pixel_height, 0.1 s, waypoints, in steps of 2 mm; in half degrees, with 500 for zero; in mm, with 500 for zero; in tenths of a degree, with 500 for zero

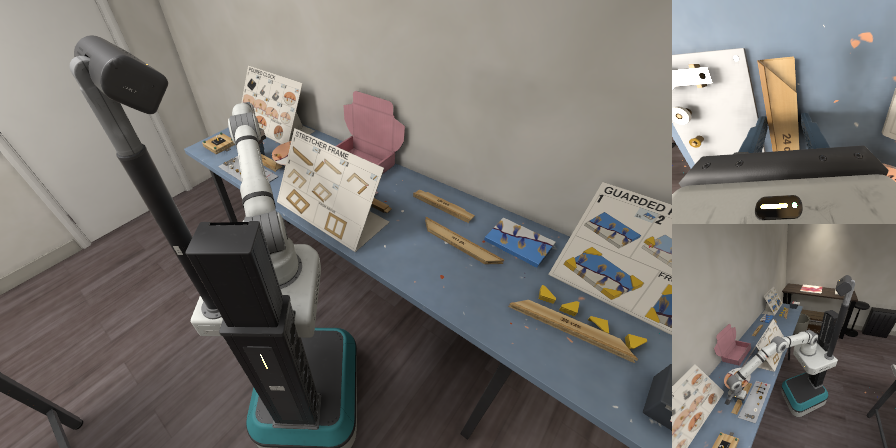R -438 881 1411, 0 100 1, 68 -1 73, 49. Base. Camera 1758, -5 69 72, 100 7 0

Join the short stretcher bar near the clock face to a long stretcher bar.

R257155438500499500476
